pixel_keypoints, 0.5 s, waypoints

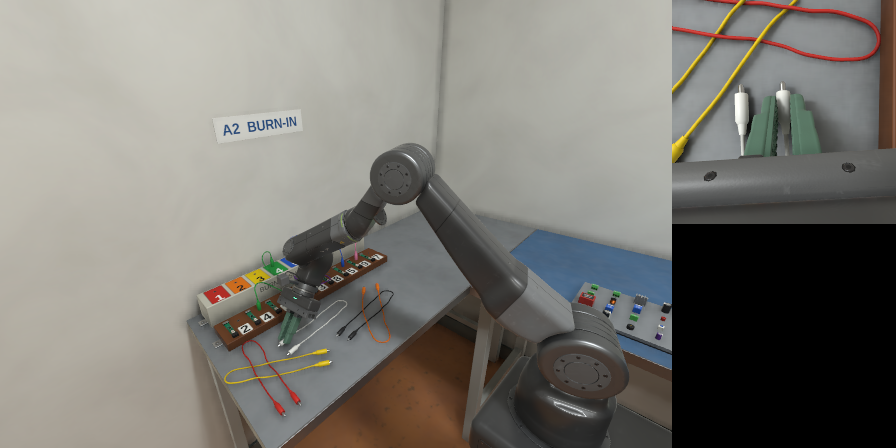R -135 302 811, -36 92 -14, -77 -21 60, 10. Base. Camera 1406, -7 -92 -39

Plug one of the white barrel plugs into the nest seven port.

R500566521485627552479622537 B500500500
